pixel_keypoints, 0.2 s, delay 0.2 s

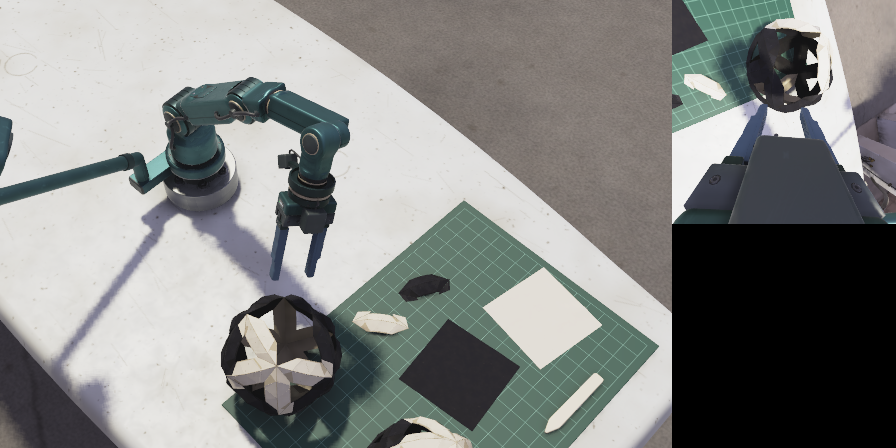R -68 72 1307, -20 82 54, -91 5 -42, 48. Camera 2027, 0 -59 -81

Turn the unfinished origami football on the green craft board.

R504489545487588526452575521
